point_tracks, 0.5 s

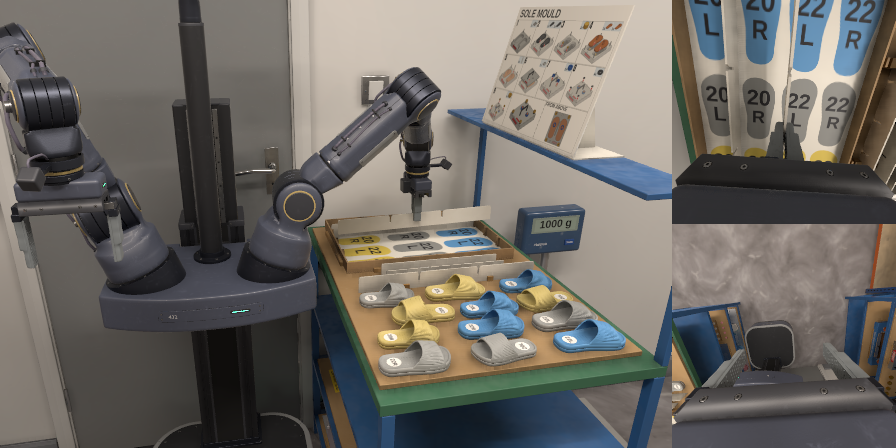R -388 47 808, 0 93 36, -98 7 -17, 110. L 230 -22 1552, 3 93 36, 20 35 -92, 2. Base. Camera 642, 0 -93 -36
0: (59.3, 176.8, 0.765)
1: (120.2, 251.0, 0.819)
2: (27.4, 257.8, 0.798)
10: (416.3, 174.8, 1.508)
11: (416.6, 216.5, 1.542)
12: (414.0, 213.9, 1.562)
base: (0.000, 0.000, 0.000)

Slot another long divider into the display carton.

0: (59.3, 176.9, 0.765)
1: (120.2, 251.1, 0.819)
2: (27.4, 257.9, 0.797)
10: (414.7, 176.8, 1.522)
11: (415.1, 218.1, 1.555)
12: (412.5, 215.4, 1.576)
